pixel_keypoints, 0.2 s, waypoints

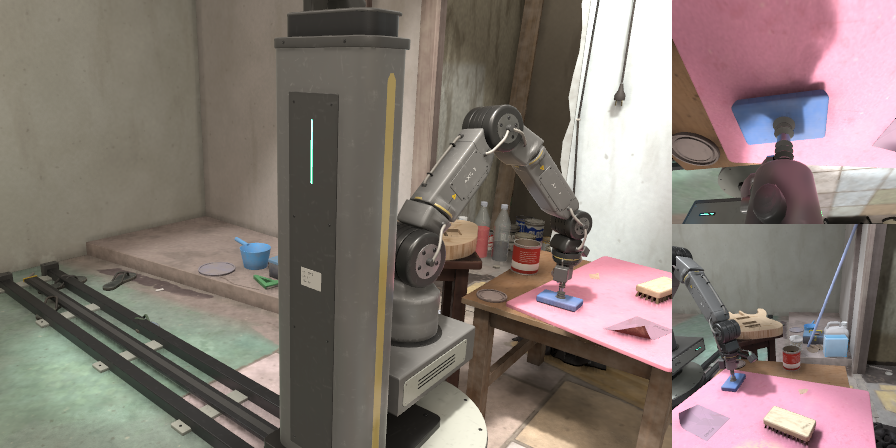R 572 187 1384, -2 96 27, 82 17 -55, 0. Base. Camera 962, 2 -96 -27

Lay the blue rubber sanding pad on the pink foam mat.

R728543501718608501726611501
